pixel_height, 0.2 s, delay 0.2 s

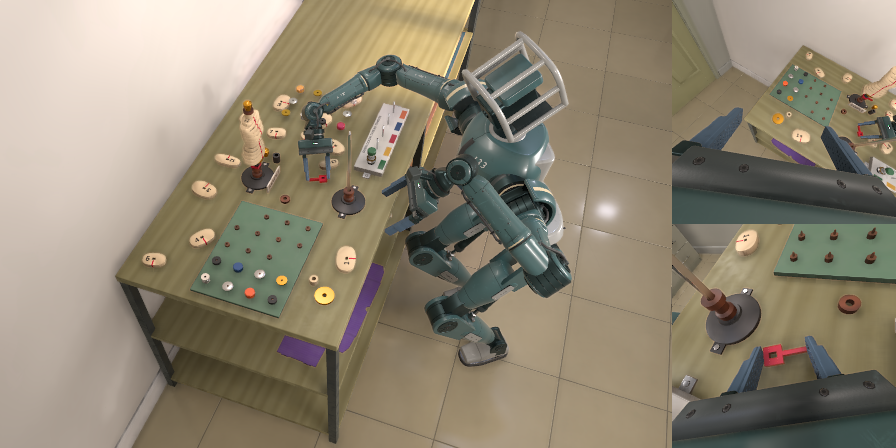R -62 1553 1444, 8 68 -72, -99 1 -11, 58. L 126 1185 988, -74 68 -1, -1 0 100, 110. Base. Camera 1585, 0 78 62, 100 0 0

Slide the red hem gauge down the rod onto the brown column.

R318164085500527500490 L389210400 B500500500
